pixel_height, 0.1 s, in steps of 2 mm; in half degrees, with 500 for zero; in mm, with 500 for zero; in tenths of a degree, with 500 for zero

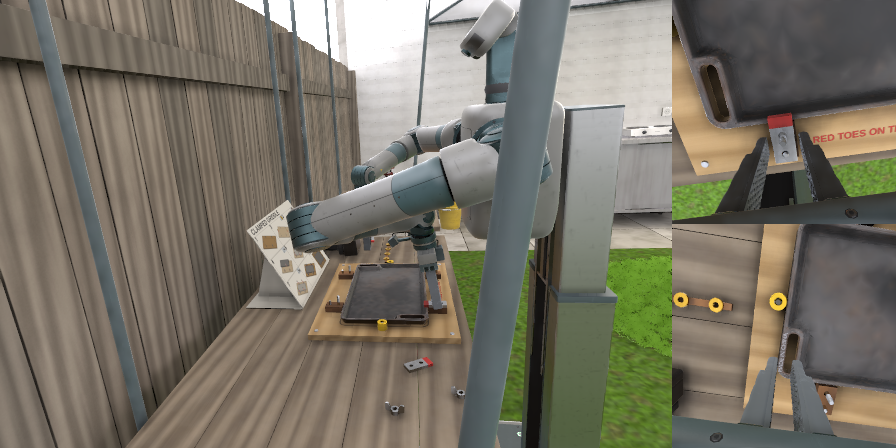R 78 483 1406, 0 100 0, -17 0 -99, 17. L 245 540 1050, 17 98 -3, 17 0 98, 38. Base. Camera 1372, -2 27 96, 100 8 0

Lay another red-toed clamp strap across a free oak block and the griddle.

R366245445 L436298418 B500500500
